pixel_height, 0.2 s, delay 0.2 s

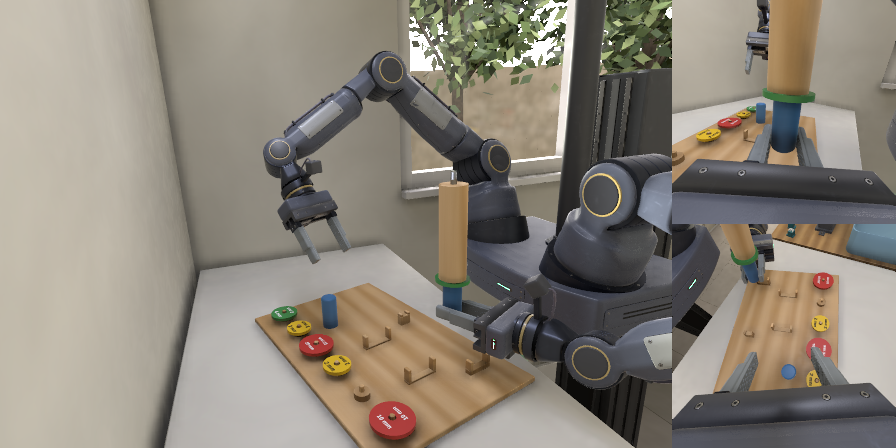R -29 260 744, 42 79 -44, -73 0 -69, 72. L 176 338 626, -68 0 73, 73 0 68, 31. Base. Camera 438, -2 27 96, 100 7 0

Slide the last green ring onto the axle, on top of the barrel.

R303263144524486525501 L449307100500500500469 B500500500
